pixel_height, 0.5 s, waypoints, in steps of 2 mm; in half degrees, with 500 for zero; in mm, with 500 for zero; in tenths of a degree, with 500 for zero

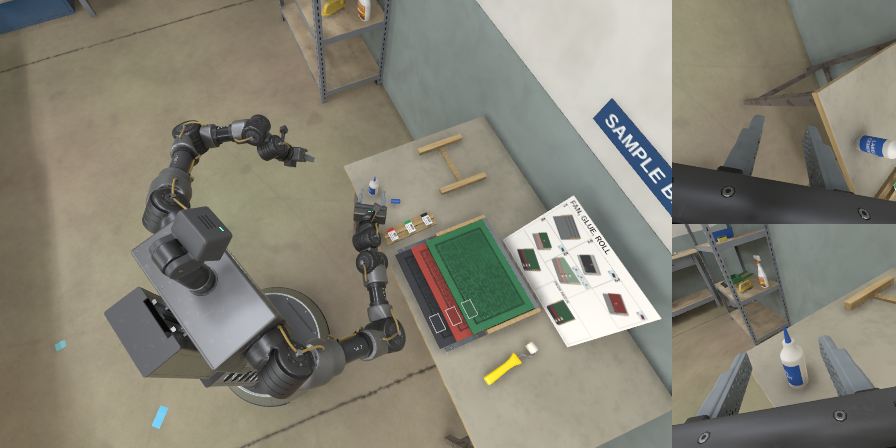R 98 1257 636, 14 26 96, 99 0 -15, 68. L -150 1286 803, 49 82 29, 86 -41 -30, 40. Base. Camera 2161, -3 92 38, 100 3 0

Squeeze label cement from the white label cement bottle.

R371196413 L305158437 B500500500
